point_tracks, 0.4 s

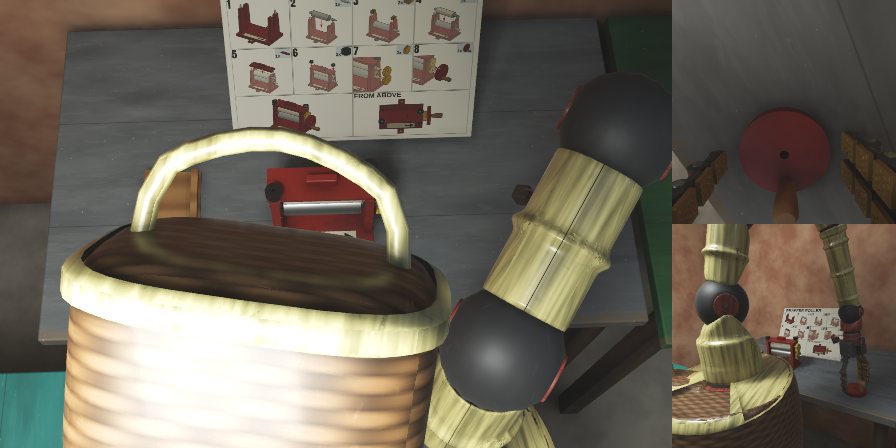R 368 54 1475, 9 43 90, 37 -85 37, 100. Base. Camera 1414, 0 -39 -92
0: (568.7, 224.2, 1.367)
1: (547.9, 287.7, 1.452)
2: (568.2, 224.5, 1.497)
base: (0.000, 0.000, 0.000)

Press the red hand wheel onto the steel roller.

0: (566.8, 227.3, 1.378)
1: (548.6, 282.5, 1.468)
2: (564.1, 234.2, 1.503)
